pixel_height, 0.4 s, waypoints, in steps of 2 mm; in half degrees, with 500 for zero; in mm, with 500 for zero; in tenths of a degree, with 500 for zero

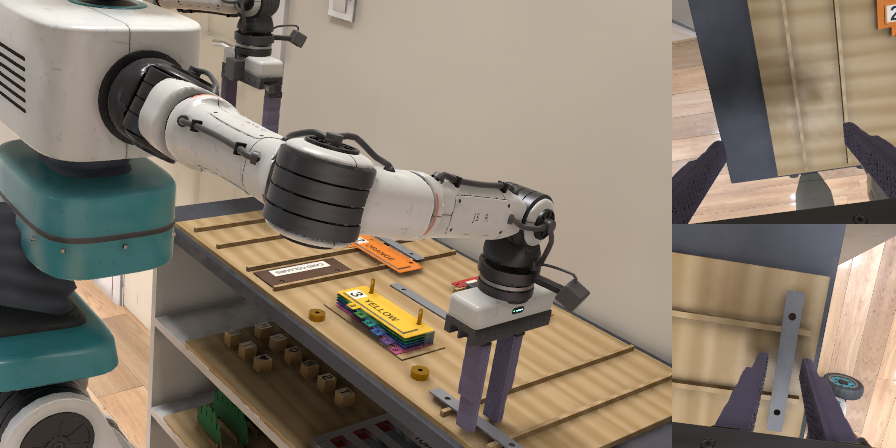R 238 569 914, 0 100 0, -80 0 -59, 35. L -114 446 1537, 0 100 0, 59 0 -81, 128. Base. Camera 1399, 4 35 94, 99 -11 0

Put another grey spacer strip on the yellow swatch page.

R479413415500500500477 L245144476
